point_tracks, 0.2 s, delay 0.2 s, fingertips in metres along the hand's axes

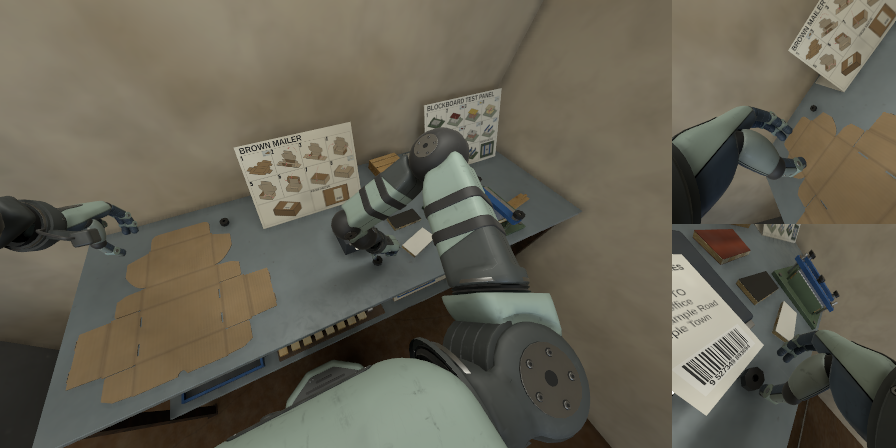R 151 95 722, 0 61 79, 92 -31 23, 45, tips 13 10 105, 20 68 105, 5 68 105, -8 34 56. L -391 29 413, 0 60 80, 23 78 -58, 36, tips 12 -15 104, 20 -63 105, 6 -63 105, -8 -34 55. Base. Head -23 53. Camera 696, 0 -60 -80
0: (388.7, 230.9, 0.626)
1: (372.9, 256.0, 0.714)
2: (390.5, 249.1, 0.729)
3 thumb: (0.013, 0.010, 0.105)
4 index: (0.020, 0.068, 0.105)
5 middle: (0.005, 0.068, 0.105)
6 ring: (-0.008, 0.034, 0.056)
10: (59.3, 192.7, 0.317)
11: (118.1, 251.7, 0.397)
12: (127.8, 227.0, 0.429)
13 thumb: (0.012, -0.015, 0.104)
14 index: (0.020, -0.063, 0.105)
15 middle: (0.006, -0.063, 0.105)
16 ring: (-0.008, -0.034, 0.055)
base: (0.000, 0.000, 0.000)
head: (-0.398, 0.919)

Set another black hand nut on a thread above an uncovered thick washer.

0: (384.1, 237.3, 0.649)
1: (369.8, 261.5, 0.735)
2: (385.9, 253.0, 0.754)
5 middle: (0.005, 0.069, 0.105)
10: (59.3, 192.7, 0.317)
11: (118.0, 251.7, 0.397)
12: (127.8, 227.0, 0.429)
15 middle: (0.006, -0.064, 0.105)
